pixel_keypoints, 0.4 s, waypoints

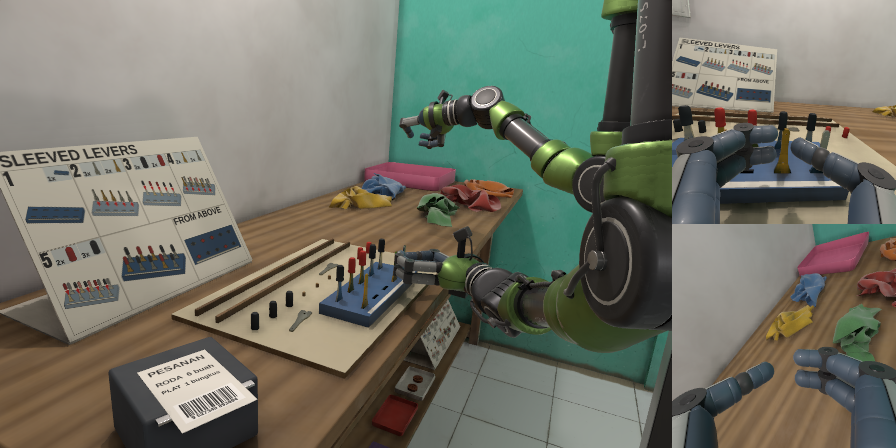R 213 -230 1244, -33 26 91, 92 30 25, 19, tips 0 -18 130, 12 18 130, -12 17 131. L 119 63 863, -84 -19 51, 55 -20 81, 12, tips 0 15 130, 12 -14 131, -12 -14 131. Base. Camera 364, 4 -96 -27

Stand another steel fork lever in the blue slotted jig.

R601341499572369500583374499t500500500i500500500m500500500 L628530495565514487561524493t500500500i500500500m500500500 B500500500
